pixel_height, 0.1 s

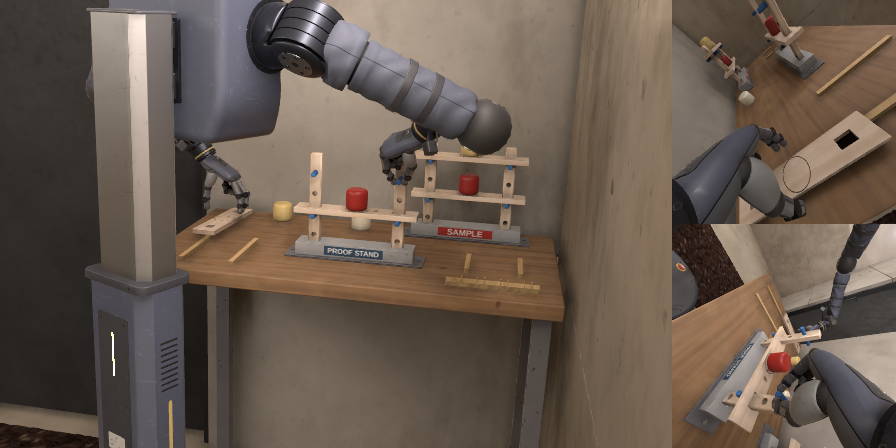R 152 379 1806, 11 87 49, -97 0 24, 2, tips 15 34 124, 16 57 126, 6 44 68, -10 42 60, -21 41 54. L -281 533 2124, -1 100 0, -97 -1 23, 80, tips 15 1 124, 24 -94 125, 7 -94 126, -10 -40 66, -21 -39 60. Base. Camera 585, 1 26 97, 100 -3 0

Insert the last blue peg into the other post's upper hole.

R398178207500500500498t501505499i501495499m500500500r500499500l500500500 L223205052500500500499t500500500i500500500m500500500r500500500l500500500 B500500500
